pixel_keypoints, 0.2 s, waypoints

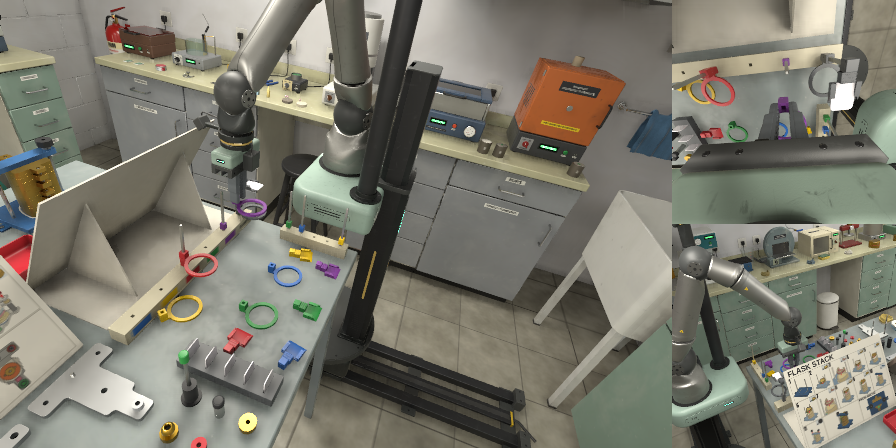R -220 -65 784, -14 80 58, 33 -51 79, 13. Base. Camera 591, 14 -80 -58

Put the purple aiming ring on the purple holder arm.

R385359502385438509391433496 B499500500
